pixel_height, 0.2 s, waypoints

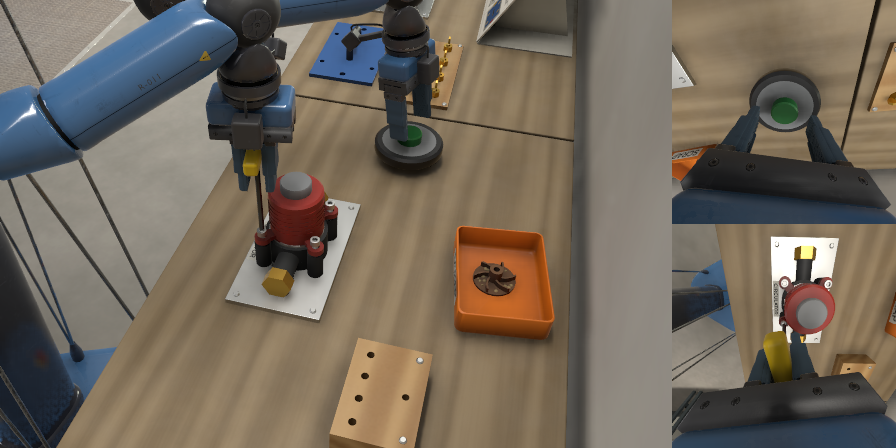R -89 551 651, 0 100 0, 100 0 -6, 22. L 129 639 900, 13 99 -9, 55 0 83, 66. Base. Camera 711, 1 70 72, 100 -2 0

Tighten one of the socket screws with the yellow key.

R256177159500447500478 L410120072500500500500 B500500500
